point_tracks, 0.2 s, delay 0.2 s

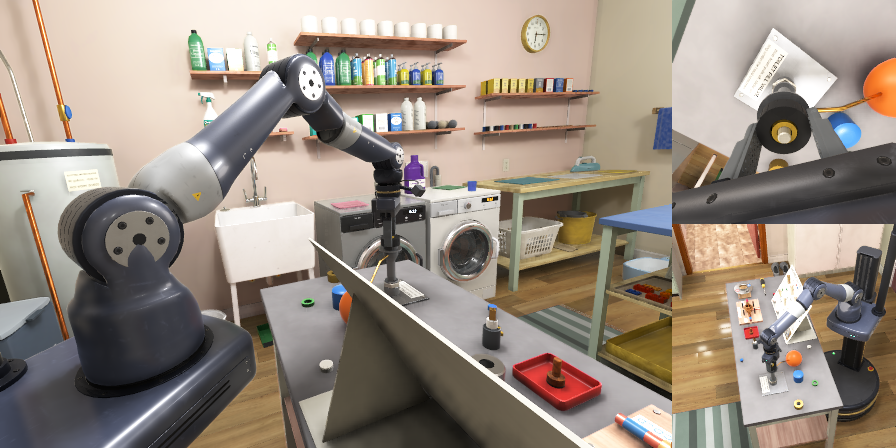R 149 42 882, 7 97 23, -32 24 -92, 51. Base. Camera 1216, -7 -97 -23
0: (387.7, 195.0, 0.855)
1: (391.1, 234.6, 0.915)
2: (386.9, 241.8, 0.850)
base: (0.000, 0.000, 0.000)

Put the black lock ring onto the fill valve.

0: (387.5, 195.7, 0.855)
1: (398.7, 237.1, 0.892)
2: (379.0, 240.5, 0.873)
